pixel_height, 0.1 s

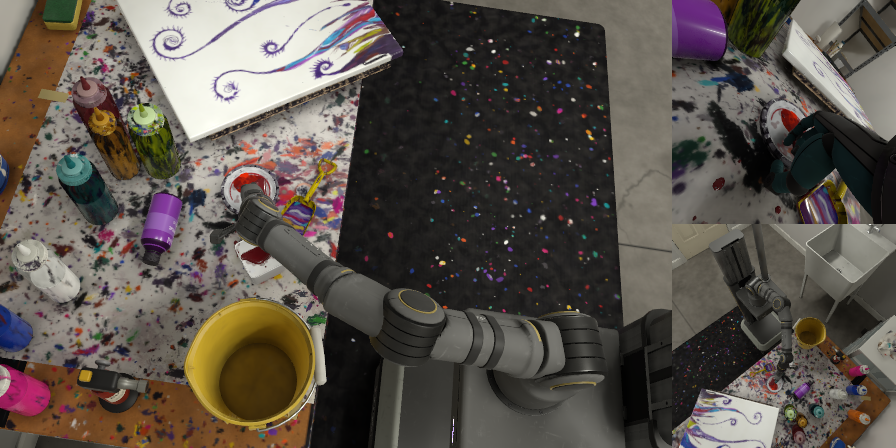R -96 1114 521, 0 100 1, -14 -1 99, 15, tips 14 20 90, 14 59 92, 5 37 62. Camera 1116, 6 91 41, 100 -6 0

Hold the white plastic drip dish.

R252212001500500500499t500501500i500499501m500500500
